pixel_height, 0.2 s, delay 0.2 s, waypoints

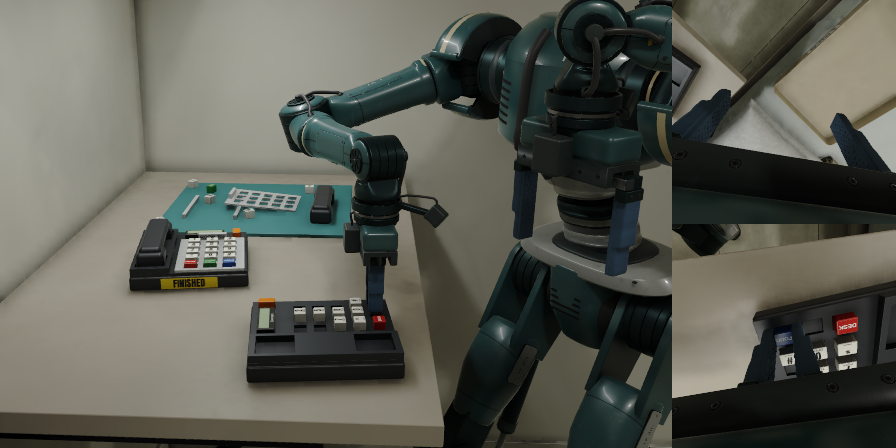R 59 454 1020, 0 100 0, 7 0 -100, 19. L 234 260 725, 0 100 0, 53 0 -85, 110. Base. Camera 497, 0 32 95, 100 -1 0

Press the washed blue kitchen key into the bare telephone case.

R374297044500500500505 L566242238 B500500500
